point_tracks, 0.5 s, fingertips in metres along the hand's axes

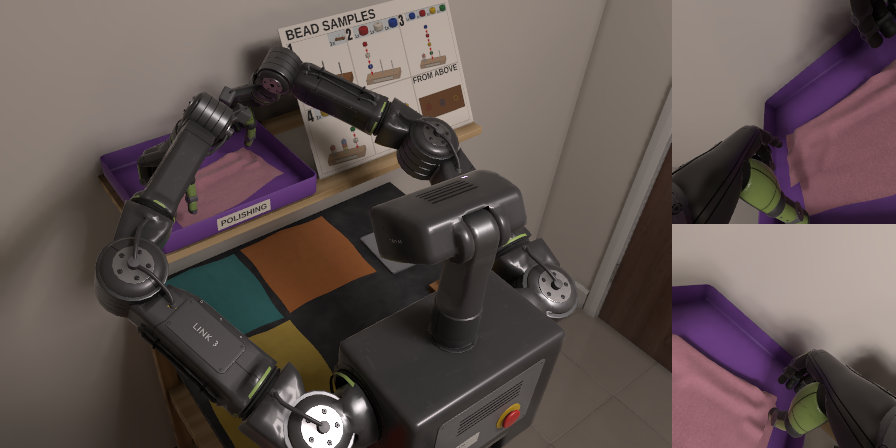R -195 -183 1310, -8 71 69, -66 -56 50, 35, tips 15 22 125, 21 72 126, 4 72 125, -12 72 122, -27 74 109. L -302 -52 1177, -12 84 53, 80 40 -44, 65, tips 15 8 124, 15 -101 125, 6 -43 75, -10 -40 66, -22 -39 60. Base. Camera 1119, 2 -76 -65
0: (238.1, 82.3, 1.227)
1: (247.4, 140.0, 1.296)
2: (231.5, 126.7, 1.324)
3 thumb: (0.015, 0.022, 0.125)
4 index: (0.021, 0.072, 0.126)
5 middle: (0.004, 0.072, 0.125)
6 ring: (-0.012, 0.072, 0.122)
7 little: (-0.027, 0.074, 0.109)
10: (169.4, 135.1, 1.113)
11: (186.6, 203.5, 1.159)
12: (154.9, 186.1, 1.196)
13 thumb: (0.015, 0.008, 0.124)
14 index: (0.015, -0.101, 0.125)
15 middle: (0.006, -0.043, 0.075)
16 ring: (-0.010, -0.040, 0.066)
17 little: (-0.022, -0.039, 0.060)
base: (0.000, 0.000, 0.000)

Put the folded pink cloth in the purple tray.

0: (238.1, 82.3, 1.227)
1: (247.4, 140.1, 1.296)
2: (231.4, 126.7, 1.324)
3 thumb: (0.015, 0.021, 0.125)
5 middle: (0.004, 0.073, 0.125)
7 little: (-0.028, 0.074, 0.109)
10: (169.6, 139.6, 1.115)
11: (184.9, 206.8, 1.162)
12: (156.7, 191.9, 1.194)
13 thumb: (0.015, 0.001, 0.124)
14 index: (0.015, -0.094, 0.125)
15 middle: (0.006, -0.043, 0.074)
16 ring: (-0.010, -0.041, 0.066)
17 little: (-0.021, -0.039, 0.059)
